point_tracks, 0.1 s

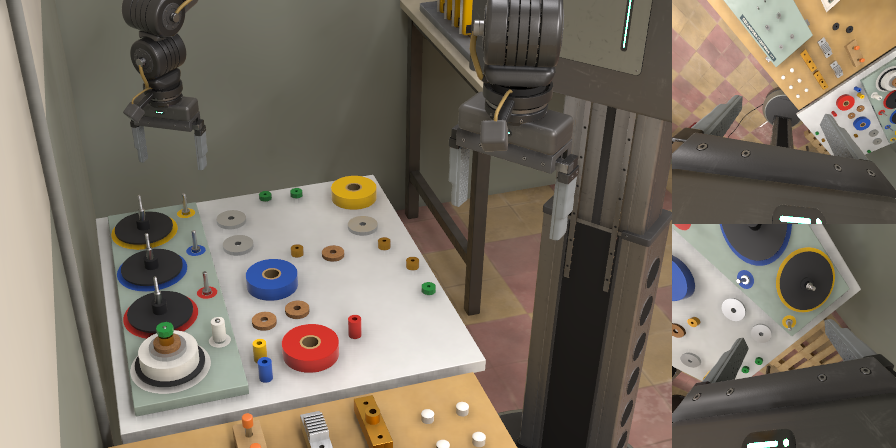R -304 -122 1810, 2 84 55, -96 -14 25, 108. L 188 -16 1067, 3 84 55, -80 -31 51, 110. Base. Camera 1041, -3 -84 -54
0: (163.5, 98.7, 1.744)
1: (203.2, 161.5, 1.794)
2: (139.7, 153.3, 1.825)
10: (514.8, 109.6, 1.002)
11: (455.2, 191.2, 1.100)
12: (561.4, 227.0, 1.034)
base: (0.000, 0.000, 0.000)

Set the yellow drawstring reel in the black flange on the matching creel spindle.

0: (192.1, 101.1, 1.765)
1: (230.9, 163.0, 1.815)
2: (167.7, 155.2, 1.847)
10: (514.7, 109.9, 1.002)
11: (455.0, 191.5, 1.100)
12: (561.3, 227.3, 1.034)
